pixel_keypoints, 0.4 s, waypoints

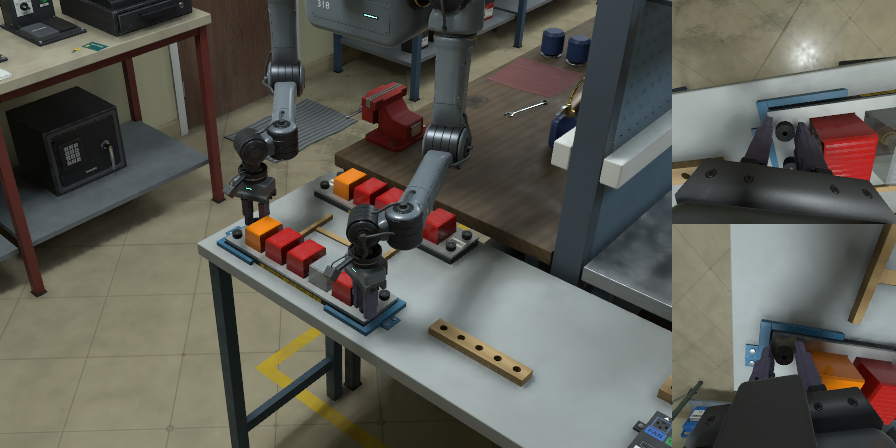R -196 -8 1995, 1 83 56, 92 21 -33, 32. L 63 177 1718, 3 83 56, -46 -48 74, 32. Base. Camera 1154, -1 -83 -56

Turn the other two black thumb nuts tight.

R417432500410494495431493505 L528554501517616496538628505 B500500500
